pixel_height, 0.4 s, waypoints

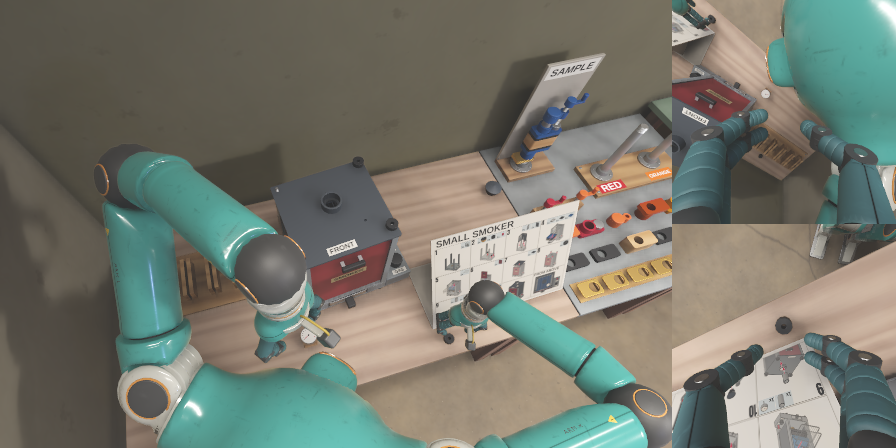R 320 1022 288, 0 100 1, -100 0 9, 45, tips 0 -32 145, 12 30 147, -12 31 147. L -64 606 165, 0 100 0, -61 0 -80, 35, tips 0 27 146, 12 -25 147, -12 -25 147. Base. Camera 1109, 1 86 51, 100 -1 0

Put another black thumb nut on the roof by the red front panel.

R454332071500487500500t500500500i500500500m500500500 L291330503500500500501t500500500i500500500m500500500 B500500500
